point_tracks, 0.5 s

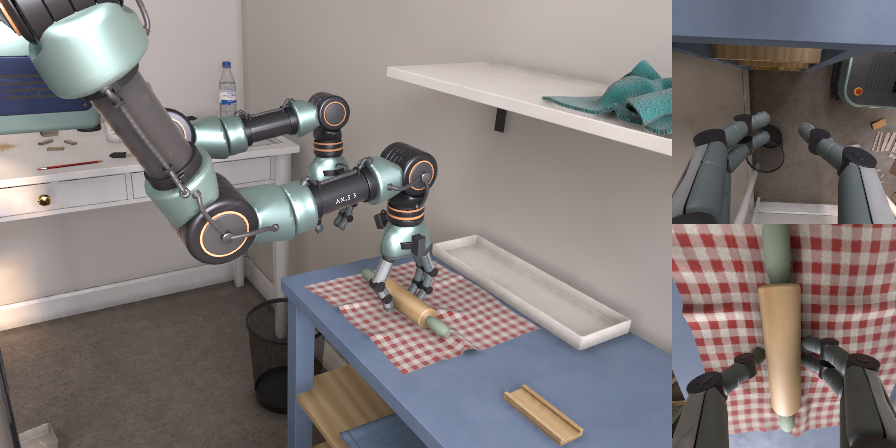R 113 125 1008, 2 90 44, 86 -24 45, 40, tips 0 -29 146, 12 28 147, -12 28 147. L -13 -2 1240, 1 94 34, -88 18 -45, 31, tips 0 25 146, 12 -23 147, -12 -24 147. Base. Camera 529, 3 -92 -39
0: (403.6, 233.6, 0.955)
1: (386.9, 301.2, 0.995)
2: (415.0, 291.0, 1.022)
3: (0.000, -0.029, 0.146)
4: (0.012, 0.028, 0.147)
5: (-0.012, 0.028, 0.147)
10: (327.7, 166.6, 1.199)
11: (317.9, 224.2, 1.228)
12: (339.3, 219.9, 1.251)
13: (0.000, 0.025, 0.146)
14: (0.012, -0.023, 0.147)
15: (-0.012, -0.024, 0.147)
base: (0.000, 0.000, 0.000)

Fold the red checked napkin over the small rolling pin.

0: (405.0, 227.9, 0.950)
1: (387.7, 296.3, 0.988)
2: (416.8, 285.8, 1.016)
4: (0.012, 0.029, 0.147)
5: (-0.012, 0.029, 0.147)
10: (327.6, 166.6, 1.199)
11: (317.8, 224.2, 1.228)
12: (339.3, 219.9, 1.251)
13: (0.000, 0.025, 0.145)
14: (0.012, -0.024, 0.147)
15: (-0.012, -0.024, 0.146)
